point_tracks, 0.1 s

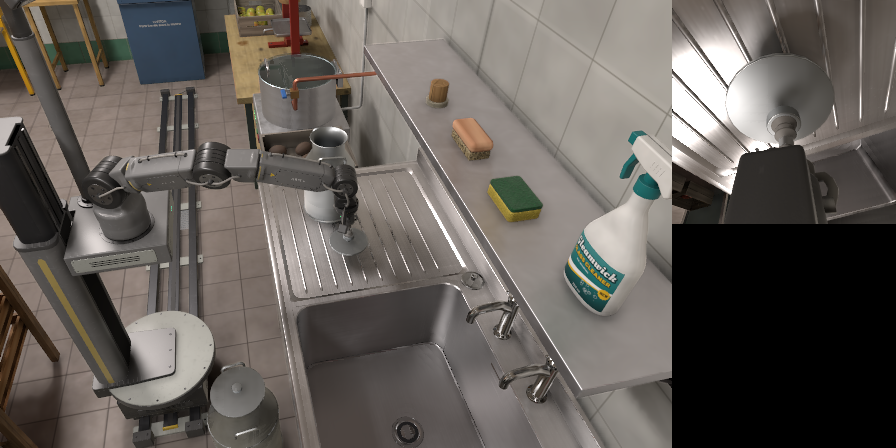R 40 30 1464, 9 73 68, 99 -14 2, 0. Camera 1992, 2 -73 -68
0: (345.4, 202.5, 1.382)
1: (344.9, 233.4, 1.463)
2: (351.5, 232.5, 1.464)

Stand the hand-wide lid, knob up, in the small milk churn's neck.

0: (345.6, 197.1, 1.369)
1: (345.1, 228.5, 1.450)
2: (351.8, 227.6, 1.450)
